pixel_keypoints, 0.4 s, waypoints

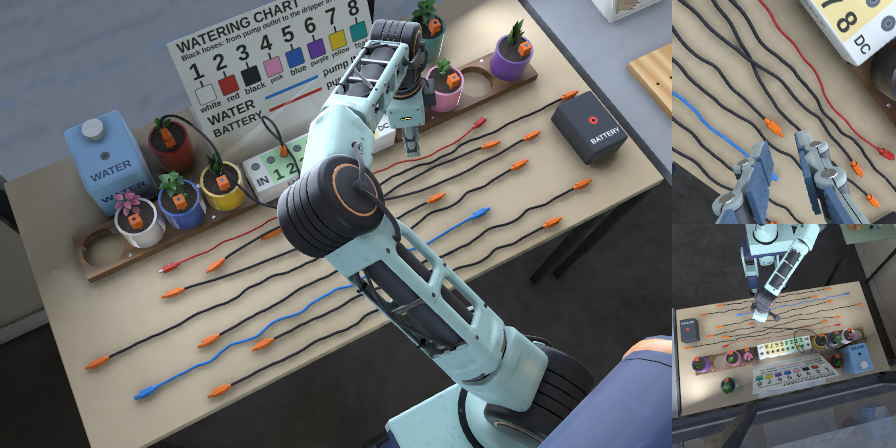R 143 -157 1156, 20 39 90, -1 -92 40, 24. Base. Camera 1200, -1 -40 -92

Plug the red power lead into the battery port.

R568316560601354548592328546 B500500500
